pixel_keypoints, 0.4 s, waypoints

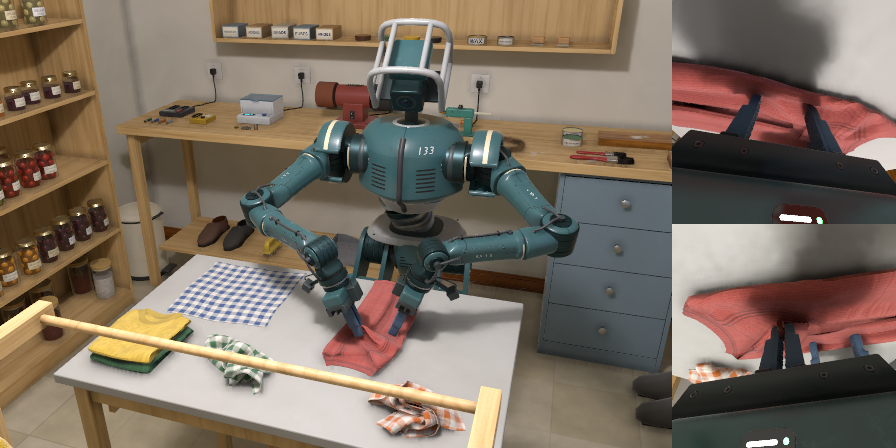R 52 246 1467, 41 88 24, 32 -38 87, 5. L 147 237 1513, -33 81 49, -32 39 -86, 59. Base. Camera 1661, -2 -91 -41

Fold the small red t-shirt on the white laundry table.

R500591500520663497524651503 L582586497558657497566631498 B500500500
